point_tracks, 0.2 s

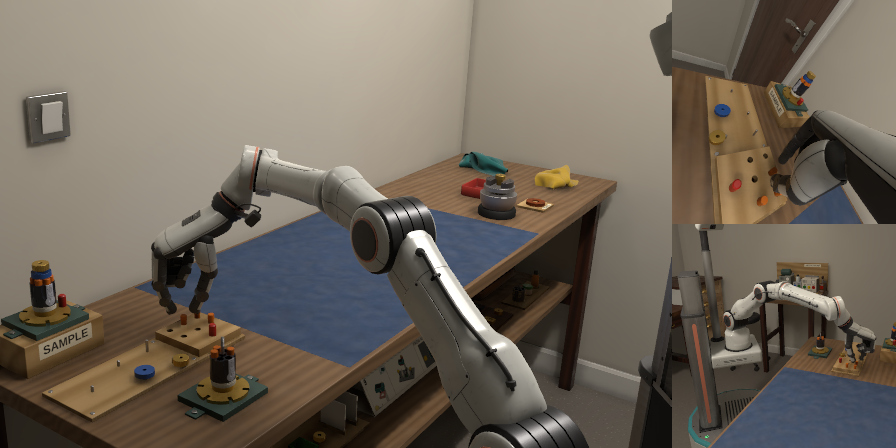R -289 151 1492, -7 94 32, -98 -1 -19, 9, tips 21 45 177, 22 88 178, 9 62 105, -14 57 94, -30 55 85. Base. Camera 703, 3 -94 -33
0: (182.2, 243.5, 1.453)
1: (189.6, 302.9, 1.494)
2: (174.1, 303.1, 1.489)
3: (0.021, 0.045, 0.177)
4: (0.022, 0.088, 0.178)
5: (0.009, 0.062, 0.105)
6: (-0.014, 0.057, 0.094)
7: (-0.030, 0.055, 0.085)
base: (0.000, 0.000, 0.000)

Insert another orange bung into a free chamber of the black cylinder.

0: (182.5, 250.4, 1.458)
1: (189.8, 309.5, 1.499)
2: (174.3, 309.7, 1.494)
4: (0.021, 0.088, 0.178)
6: (-0.014, 0.057, 0.093)
7: (-0.030, 0.056, 0.084)
